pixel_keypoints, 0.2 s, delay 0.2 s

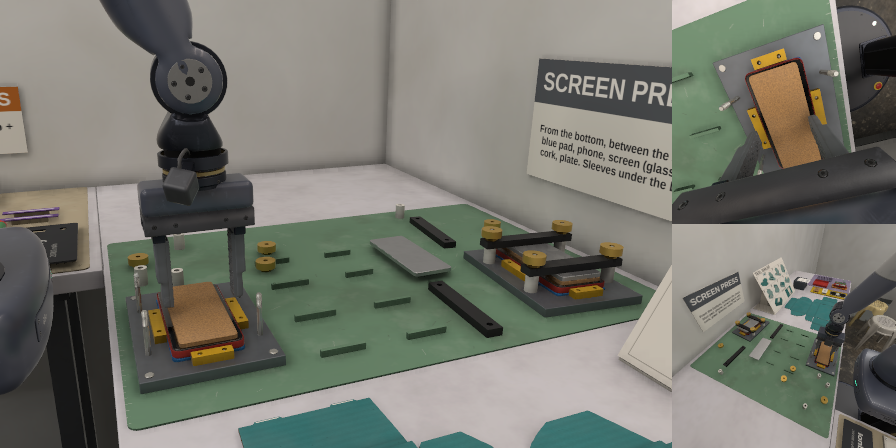R -145 71 648, 0 95 31, -93 11 -36, 63. Base. Camera 320, 1 -95 -31

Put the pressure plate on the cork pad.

R420384560460531558387545558 B500500500
